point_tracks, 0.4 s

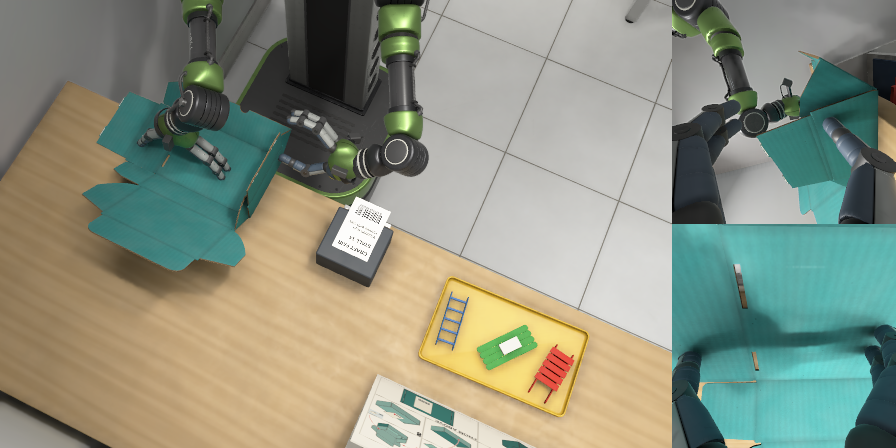R -324 -137 1611, -6 45 89, 94 33 -11, 126, tips 0 -96 132, 12 94 133, -12 92 135. L -90 -169 1520, -92 -38 6, -23 67 70, 91, tips 0 53 146, 12 -55 147, -12 -55 147. Base. Camera 1489, 2 -32 -95
0: (175.2, 126.6, 1.504)
1: (151.3, 147.4, 1.619)
2: (214.2, 169.5, 1.603)
3: (0.000, -0.096, 0.132)
4: (0.012, 0.094, 0.133)
5: (-0.012, 0.092, 0.135)
10: (345.2, 161.3, 1.514)
11: (284.8, 159.0, 1.559)
12: (295.5, 117.4, 1.482)
13: (0.000, 0.053, 0.146)
14: (0.012, -0.055, 0.147)
15: (-0.012, -0.055, 0.147)
base: (0.000, 0.000, 0.000)

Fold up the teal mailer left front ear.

0: (176.1, 128.7, 1.516)
1: (152.6, 149.2, 1.631)
2: (215.1, 171.1, 1.615)
3: (0.000, -0.093, 0.134)
4: (0.012, 0.093, 0.135)
5: (-0.012, 0.093, 0.135)
10: (374.6, 154.7, 1.531)
11: (315.8, 152.7, 1.586)
12: (323.1, 115.0, 1.495)
13: (0.000, 0.056, 0.145)
14: (0.012, -0.054, 0.147)
15: (-0.012, -0.054, 0.147)
